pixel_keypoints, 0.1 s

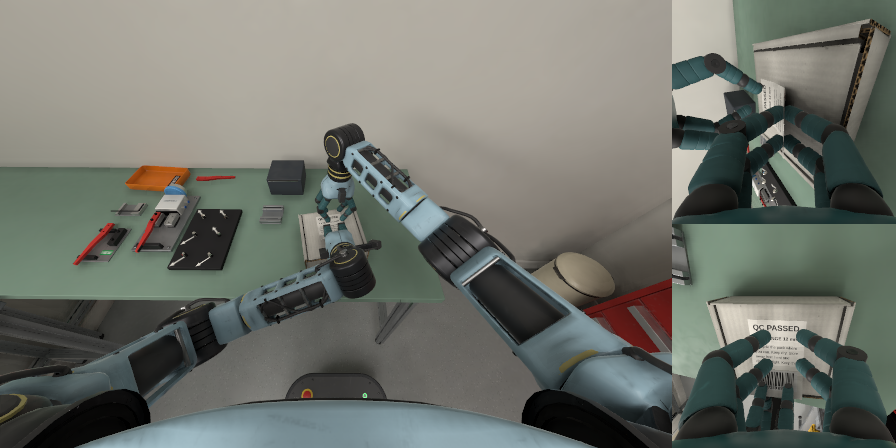R -6 -32 646, -11 65 75, 97 -8 21, 26, tips 18 -21 132, 19 21 131, -19 21 131, -19 -21 131. L -5 34 608, -16 -23 96, 13 96 25, 0, tips 19 6 130, 19 -6 131, -19 -6 130, -19 5 130. Base. Head 0 52. Camera 1434, 0 -61 -79

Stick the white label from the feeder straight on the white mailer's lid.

R494444515484492518502488515t500501500i500500500m500500500r500500500 L505540501498522501497512501t500491496i500516492m500513494r500487493 B500500500 E499500
